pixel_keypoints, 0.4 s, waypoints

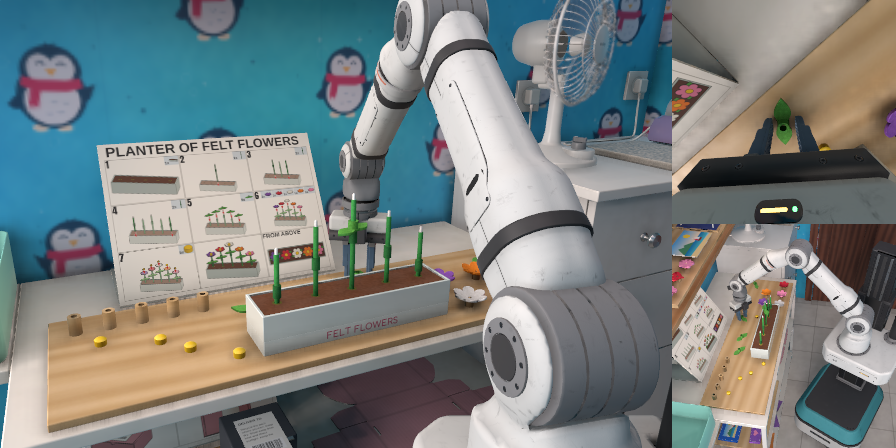R 44 96 1088, -2 95 31, 99 7 -15, 31. Base. Camera 454, 1 -95 -31

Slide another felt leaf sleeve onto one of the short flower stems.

R523485500511571499531574501 B500500500
